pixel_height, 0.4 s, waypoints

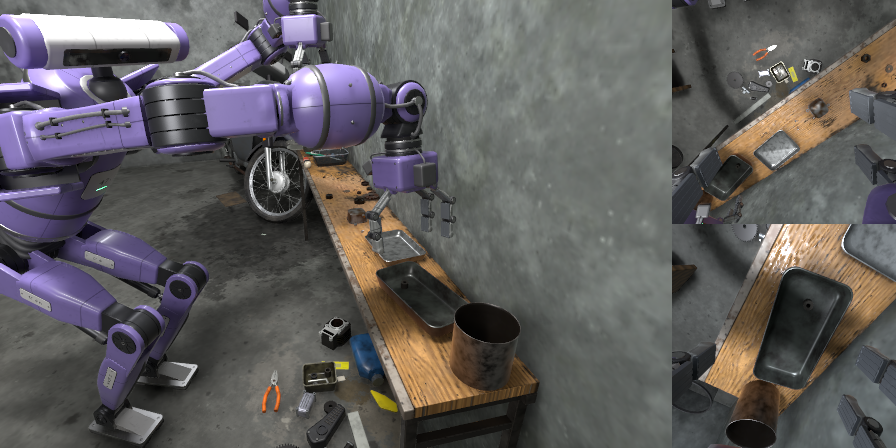R 122 327 599, 7 98 -17, 86 3 51, 128. L -68 90 922, 0 100 0, 22 0 98, 128. Camera 459, -2 43 90, 100 4 0

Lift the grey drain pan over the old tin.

R414274056498513496500 L308094368500500500500
